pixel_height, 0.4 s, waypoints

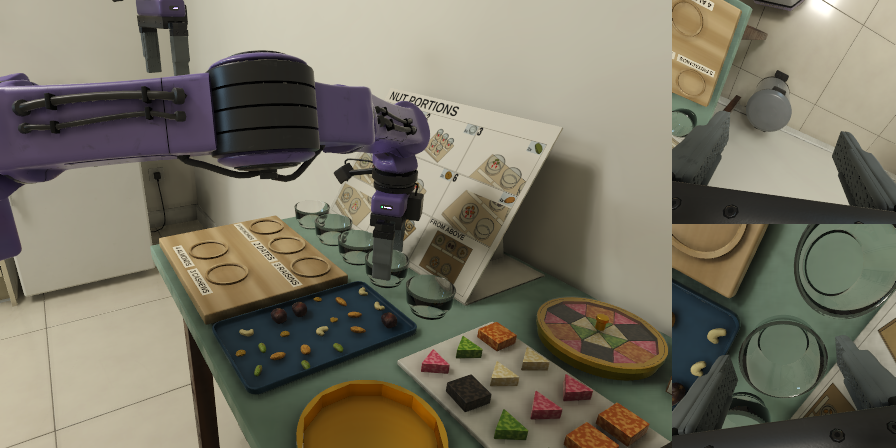R 97 370 702, 0 100 0, 31 0 95, 90. L -323 110 967, 0 100 0, -73 0 68, 94. Base. Camera 413, 1 41 91, 100 -3 0

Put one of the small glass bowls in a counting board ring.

R387260036500500500500 L166068303 B500500500
